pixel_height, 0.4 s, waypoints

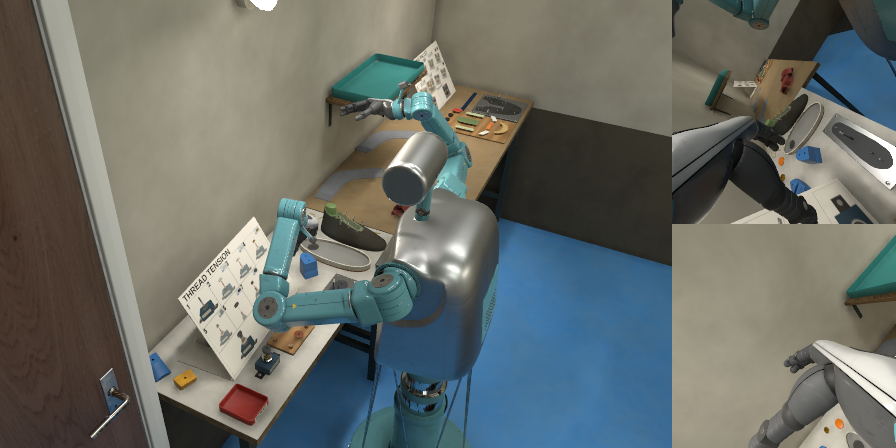R 64 851 1762, -90 15 -41, -38 22 90, 96, tips 15 -12 123, 21 106 124, 4 106 125. L -77 1152 1487, -21 97 12, -49 0 -87, 93, tips 15 7 124, 21 -101 126, 4 -101 126. Base. Camera 1405, 1 59 81, 100 -2 0

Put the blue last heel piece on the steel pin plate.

R350113555 L311244209523542527501t500500500i500501500m500500500
